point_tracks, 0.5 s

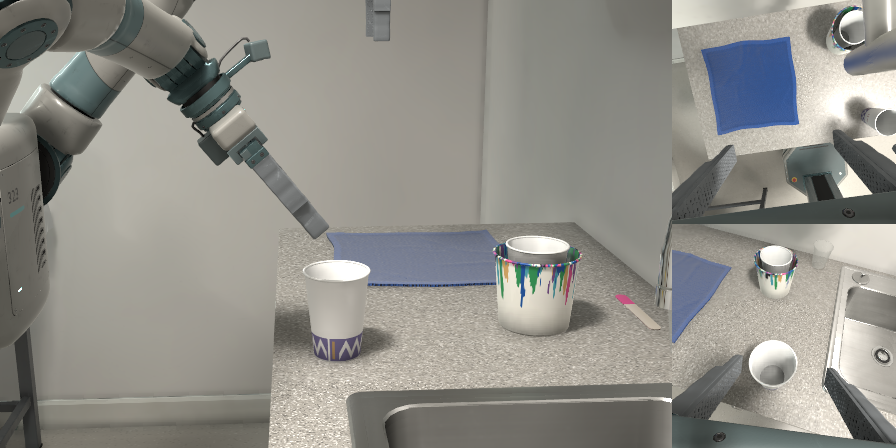R -37 -13 1112, 61 72 33, 22 25 -94, 109. L 66 -306 1396, 1 97 26, 5 26 -96, 128. Camera 475, -1 -97 -26
0: (244.6, 141.3, 1.072)
1: (296.6, 200.8, 1.173)
2: (315.4, 225.7, 1.051)
10: (376.9, -48.7, 1.365)
11: (381.0, 32.5, 1.325)
12: (372.1, 28.2, 1.467)

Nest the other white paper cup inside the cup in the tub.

0: (247.6, 179.1, 1.100)
1: (303.4, 226.3, 1.203)
2: (326.8, 252.7, 1.083)
10: (377.0, -48.6, 1.365)
11: (381.2, 32.5, 1.325)
12: (372.3, 28.3, 1.468)
